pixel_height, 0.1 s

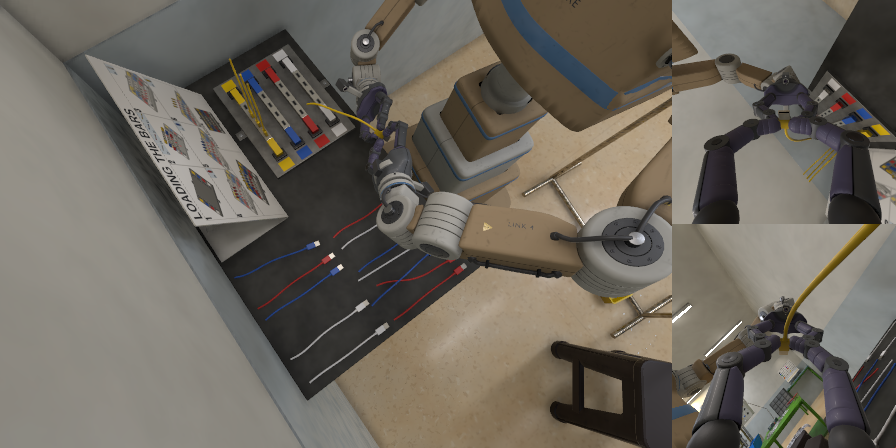R 85 651 361, 3 -51 -86, -46 76 -47, 7, tips 0 -11 146, 0 12 146. L 95 649 347, -5 47 88, -45 78 -44, 8, tips 0 13 130, 0 -11 131. Base. Camera 860, 0 97 25, 100 0 0

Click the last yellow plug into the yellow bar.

R376129209500500500493t500526485i500465477 L382134212500500500511t500506500i500493500 B500500500
